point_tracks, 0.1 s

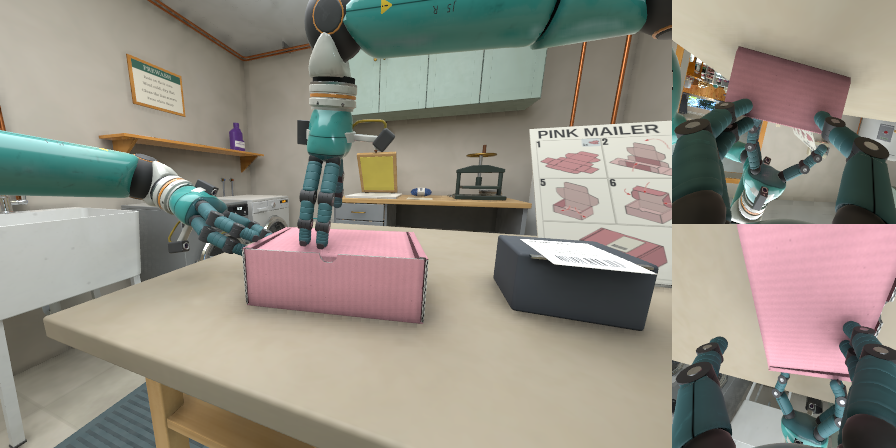R -13 -14 377, -6 91 42, -22 40 -89, 126, tips 0 -73 145, 12 72 147, -12 72 147. L -118 25 376, 89 44 -14, 15 2 99, 69, tips 0 43 146, 12 -42 147, -12 -42 147. Base. Head -4 10. Camera 161, 0 -98 -18
0: (330.3, 131.1, 0.327)
1: (336.4, 199.2, 0.442)
2: (312.2, 234.9, 0.312)
3: (0.000, -0.073, 0.145)
4: (0.012, 0.072, 0.147)
5: (-0.012, 0.072, 0.147)
10: (195.3, 205.5, 0.393)
11: (270.1, 237.9, 0.420)
12: (243.3, 240.6, 0.332)
13: (0.000, 0.043, 0.146)
14: (0.012, -0.042, 0.147)
15: (-0.012, -0.042, 0.147)
base: (0.000, 0.000, 0.000)
head: (-0.073, 0.180)

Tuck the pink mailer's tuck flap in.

0: (329.8, 133.8, 0.329)
1: (336.0, 200.9, 0.444)
2: (311.7, 237.2, 0.314)
3: (0.000, -0.074, 0.145)
4: (0.012, 0.071, 0.147)
5: (-0.012, 0.072, 0.146)
10: (195.5, 212.2, 0.394)
11: (269.3, 245.2, 0.420)
12: (243.1, 250.9, 0.335)
13: (0.000, 0.043, 0.145)
15: (-0.012, -0.036, 0.147)
